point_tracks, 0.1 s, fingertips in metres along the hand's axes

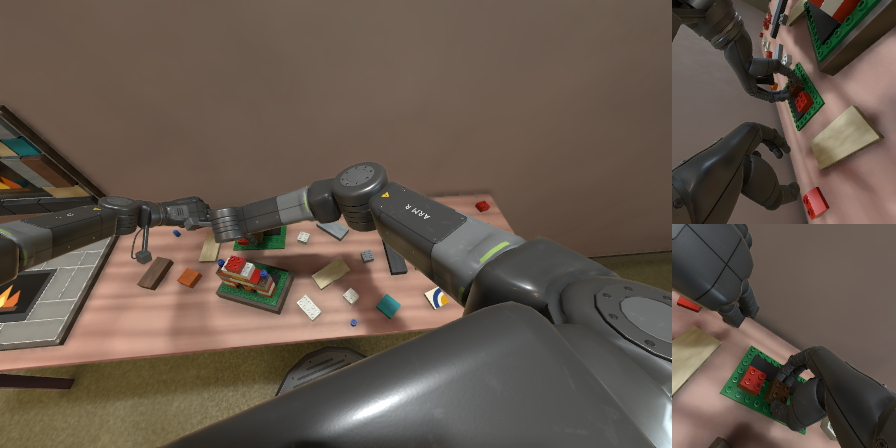R -247 33 742, -1 59 80, 2 -80 59, 26, tips 15 25 124, 24 66 125, 6 67 125, -10 43 56, -22 42 51. L -406 -13 741, -13 7 99, -97 21 -15, 43, tips 14 -18 124, 24 -75 125, 7 -76 126, -10 -41 66, -21 -39 60. Base. Head -20 54. Camera 663, 0 -59 -81
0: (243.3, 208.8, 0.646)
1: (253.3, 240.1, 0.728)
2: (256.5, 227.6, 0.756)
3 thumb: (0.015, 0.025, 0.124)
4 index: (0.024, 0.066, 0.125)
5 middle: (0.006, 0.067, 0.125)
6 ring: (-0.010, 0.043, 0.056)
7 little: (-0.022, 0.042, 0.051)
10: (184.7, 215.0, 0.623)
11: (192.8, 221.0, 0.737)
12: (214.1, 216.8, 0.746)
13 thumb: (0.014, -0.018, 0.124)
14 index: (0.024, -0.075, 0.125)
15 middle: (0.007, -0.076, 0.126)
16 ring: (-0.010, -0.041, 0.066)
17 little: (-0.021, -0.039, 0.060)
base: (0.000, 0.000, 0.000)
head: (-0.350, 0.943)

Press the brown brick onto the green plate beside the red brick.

0: (243.7, 209.3, 0.647)
1: (254.0, 238.3, 0.734)
2: (256.2, 229.9, 0.753)
3 thumb: (0.016, 0.045, 0.118)
4 index: (0.023, 0.055, 0.122)
5 middle: (0.006, 0.058, 0.122)
6 ring: (-0.011, 0.042, 0.056)
10: (184.6, 215.0, 0.623)
11: (192.7, 221.0, 0.737)
12: (214.0, 216.8, 0.746)
13 thumb: (0.015, -0.017, 0.124)
